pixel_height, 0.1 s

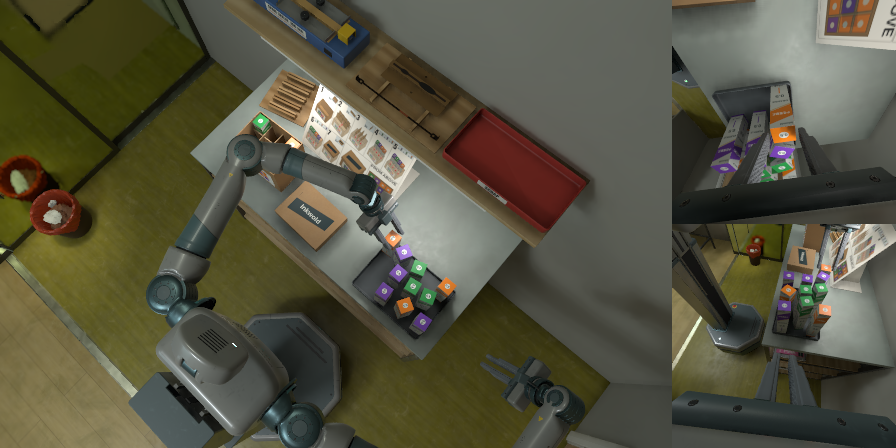R 351 1461 16, -44 82 37, 65 0 76, 16. L 104 1548 400, 38 86 -33, 66 0 75, 53. Base. Camera 1723, -5 96 28, 100 5 0

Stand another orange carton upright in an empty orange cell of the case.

R488362263 L393237175500500500481 B500500500
